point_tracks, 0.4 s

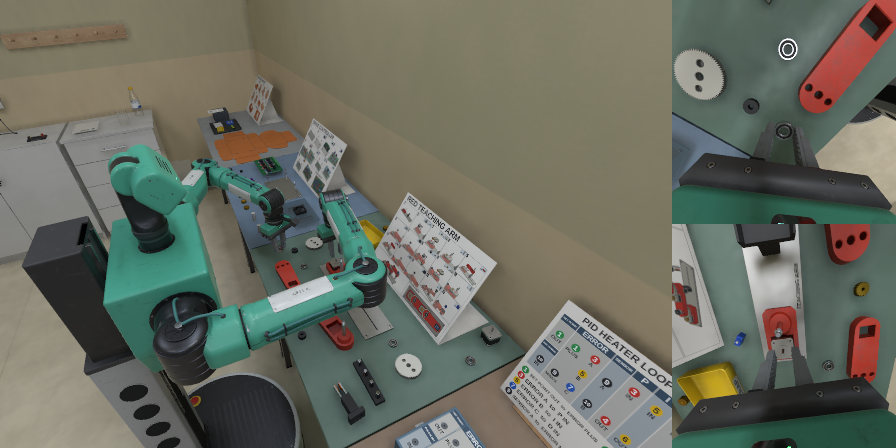R 1 99 1252, 6 82 57, -89 30 -35, 23. L -217 88 1371, 5 81 58, -64 47 -61, 27. Base. Camera 1713, -4 -81 -58
0: (333.3, 223.0, 1.184)
1: (340.6, 249.0, 1.259)
2: (329.9, 253.0, 1.244)
10: (274.2, 220.3, 1.302)
11: (274.3, 248.8, 1.357)
12: (283.3, 242.6, 1.385)
base: (0.000, 0.000, 0.000)

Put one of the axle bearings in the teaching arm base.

0: (338.0, 223.9, 1.088)
1: (345.2, 251.8, 1.165)
2: (334.2, 256.7, 1.147)
10: (295.1, 218.5, 1.237)
11: (296.8, 246.6, 1.301)
12: (301.0, 243.9, 1.313)
